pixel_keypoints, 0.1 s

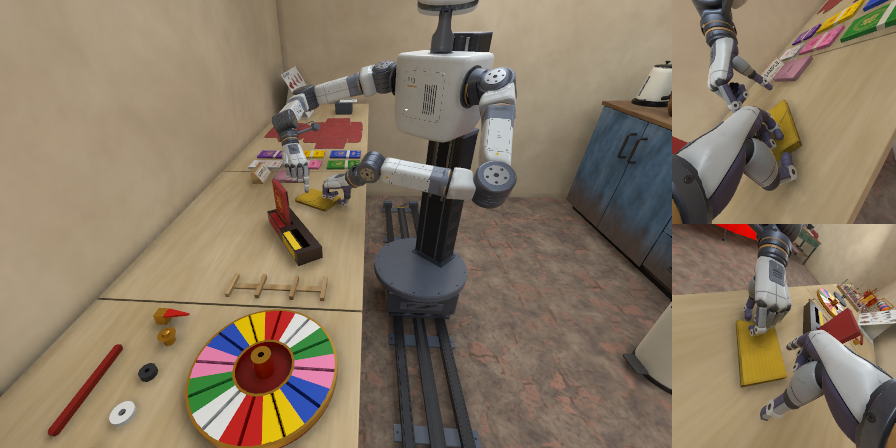R -116 -139 1097, 6 88 47, 32 43 -84, 70, tips 16 -11 123, 15 104 124, 6 44 74, -10 40 66, -21 39 60. L -5 -75 1080, -16 75 65, 80 48 -36, 11, tips 18 -28 106, 17 -66 107, 7 -44 75, -9 -40 66, -21 -39 59. Base. Camera 525, -4 -84 -54

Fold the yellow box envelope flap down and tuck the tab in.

R465389494469431502467448492t499499500i500501500m500500500r500500500l500500500 L504423502500470503496466500t500500500i500503500m500500500r500500500l500500500
